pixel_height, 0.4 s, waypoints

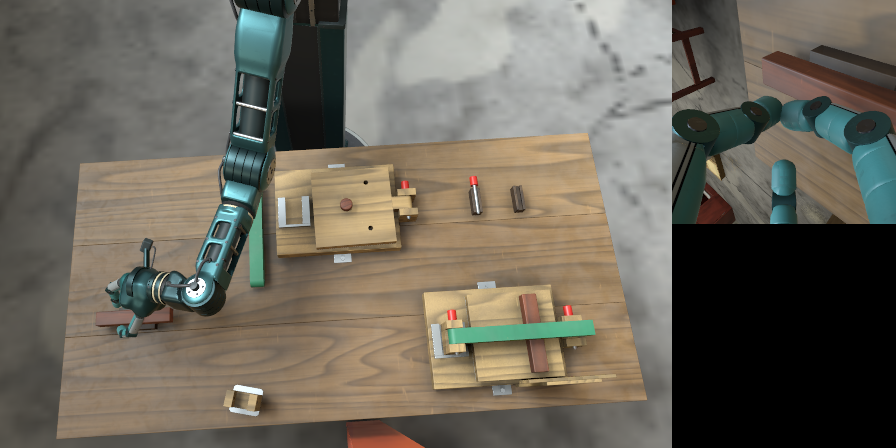R -447 1118 179, -64 76 -13, 72 53 -45, 26, tips 0 -10 153, 5 3 150, -42 24 152. Base. Camera 1221, -1 95 30, 100 1 0

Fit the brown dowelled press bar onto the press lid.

R134307040500499501499t500502499i499500499m498501500 B500500500
